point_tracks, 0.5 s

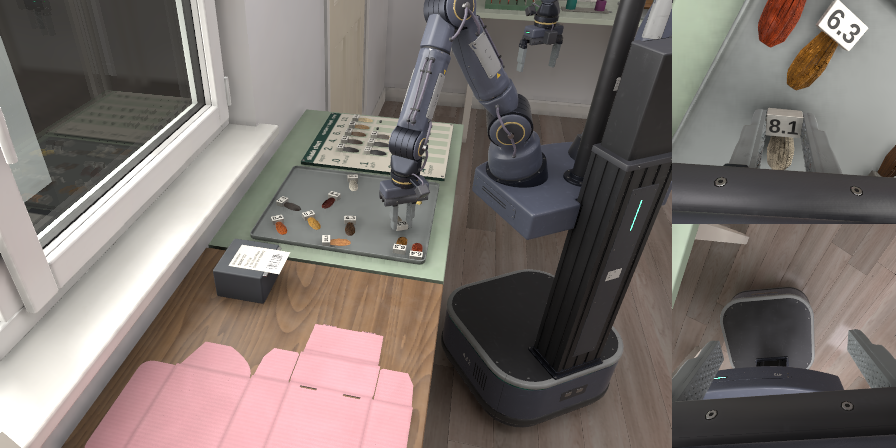R 628 -498 1702, 1 82 57, 94 -21 28, 110. L 165 -2 1370, 1 82 57, -96 16 -22, 30. Base. Camera 815, 0 -82 -58
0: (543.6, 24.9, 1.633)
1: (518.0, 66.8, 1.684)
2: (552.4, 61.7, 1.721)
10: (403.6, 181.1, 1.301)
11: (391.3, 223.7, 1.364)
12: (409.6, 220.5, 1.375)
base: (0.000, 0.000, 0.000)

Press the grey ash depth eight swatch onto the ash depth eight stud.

0: (543.9, 24.8, 1.634)
1: (518.2, 66.7, 1.684)
2: (552.6, 61.7, 1.721)
10: (401.3, 155.0, 1.323)
11: (390.7, 197.0, 1.391)
12: (405.9, 196.4, 1.393)
